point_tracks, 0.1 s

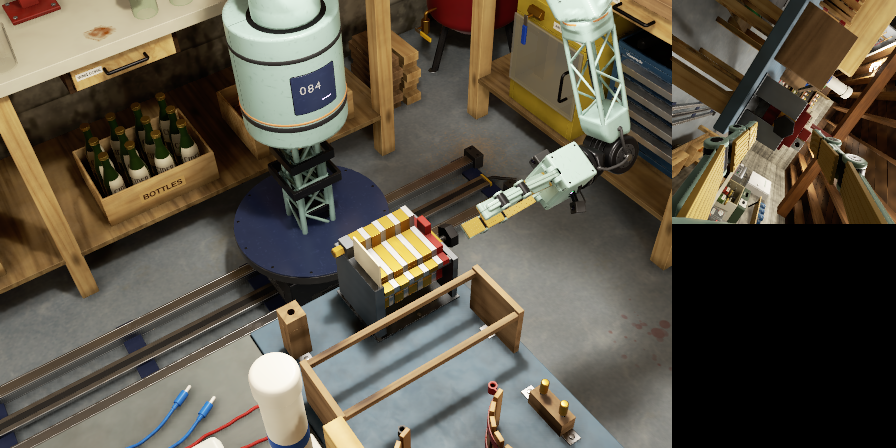R 285 -11 1551, -85 42 -31, 15 -37 -92, 90. Base. Camera 1227, -8 -69 -72
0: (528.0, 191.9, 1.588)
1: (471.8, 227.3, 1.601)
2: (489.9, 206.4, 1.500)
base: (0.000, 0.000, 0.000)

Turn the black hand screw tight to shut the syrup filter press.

0: (512.8, 200.1, 1.576)
1: (458.7, 232.8, 1.574)
2: (470.7, 218.5, 1.503)
